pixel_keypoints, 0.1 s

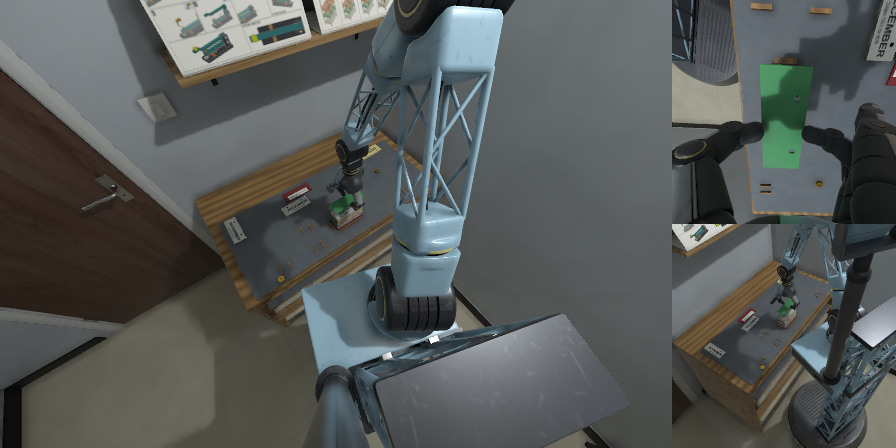R 51 -104 957, 0 50 87, -58 -71 41, 46, tips 0 -37 159, 30 105 173, 0 32 160, -30 97 176. Base. Camera 1736, 0 -50 -86

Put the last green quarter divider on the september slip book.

R512436506514469508507457502t500504498i500504498m500494498r500500500 B500500500
